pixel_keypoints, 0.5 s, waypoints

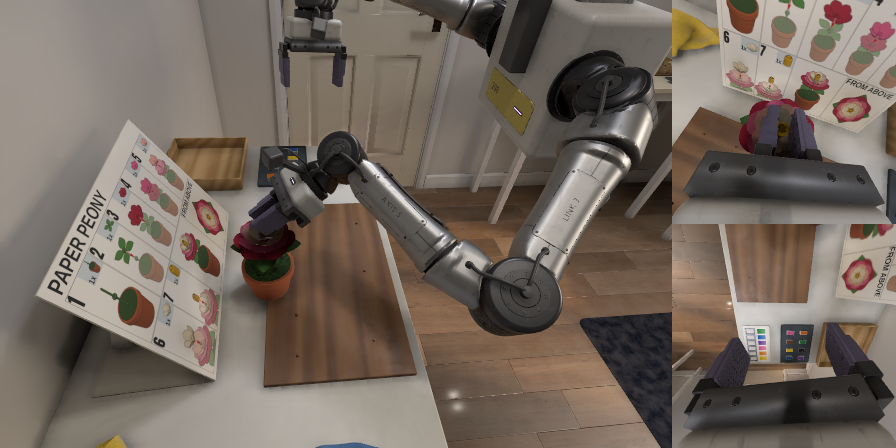R -47 -283 722, -6 85 52, -95 12 -30, 94. L -126 -6 635, -80 58 14, -35 -65 67, 17. Camera 1441, 4 -73 -68

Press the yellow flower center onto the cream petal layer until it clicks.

R477177500 L480430497424487489426498507
